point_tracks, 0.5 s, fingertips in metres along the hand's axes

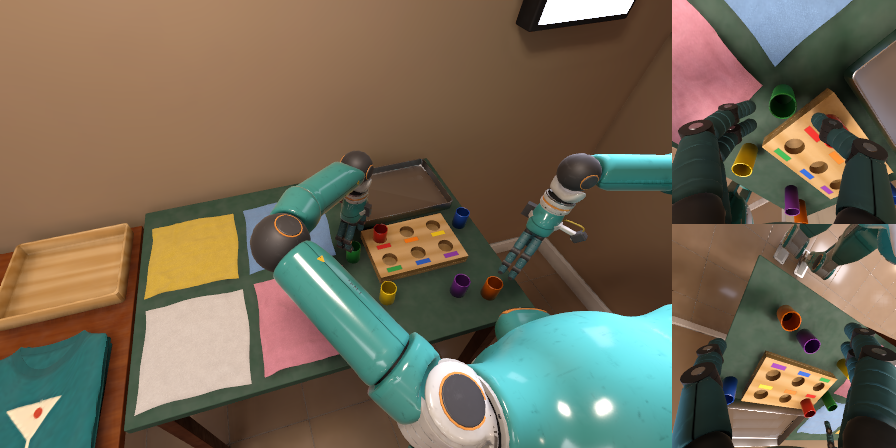R 433 73 836, -15 74 66, -65 43 -63, 126, tips 0 -75 146, 12 74 147, -12 74 147. L 48 31 949, 1 66 75, 50 -65 57, 61, tips 0 40 146, 12 -39 147, -12 -39 147. Base. Camera 1685, -1 -66 -75
0: (545.5, 215.9, 0.757)
1: (527.7, 239.9, 0.882)
2: (507.4, 269.9, 0.790)
3 thumb: (0.000, -0.075, 0.146)
4 index: (0.012, 0.074, 0.147)
5 middle: (-0.012, 0.074, 0.147)
10: (354.1, 203.1, 0.859)
11: (359.7, 224.7, 0.972)
12: (345.6, 245.1, 0.925)
13 thumb: (0.000, 0.040, 0.146)
14 index: (0.012, -0.039, 0.147)
15 middle: (-0.012, -0.039, 0.147)
base: (0.000, 0.000, 0.000)

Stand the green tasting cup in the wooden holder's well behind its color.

0: (532.6, 223.8, 0.739)
1: (517.2, 238.6, 0.870)
2: (502.9, 280.9, 0.784)
10: (354.1, 203.1, 0.859)
11: (359.9, 224.7, 0.972)
12: (345.6, 245.2, 0.925)
